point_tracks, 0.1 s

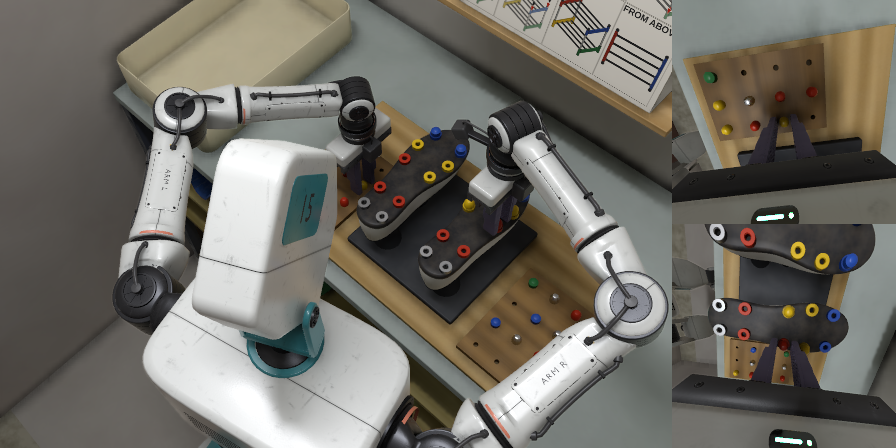R 276 -7 1335, 8 51 86, 71 -63 31, 25. L 54 -84 1573, 8 52 85, 70 -63 32, 25. Base. Camera 1344, -8 -51 -85
0: (503.7, 180.2, 1.232)
1: (488.0, 227.5, 1.328)
2: (505.0, 210.9, 1.342)
10: (358.5, 145.7, 1.471)
11: (369.3, 174.6, 1.580)
12: (353.9, 188.3, 1.566)
base: (0.000, 0.000, 0.000)

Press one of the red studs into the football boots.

0: (503.8, 179.8, 1.231)
1: (487.3, 228.2, 1.326)
2: (505.8, 210.0, 1.342)
10: (358.4, 146.0, 1.471)
11: (365.0, 178.7, 1.576)
12: (358.1, 184.8, 1.570)
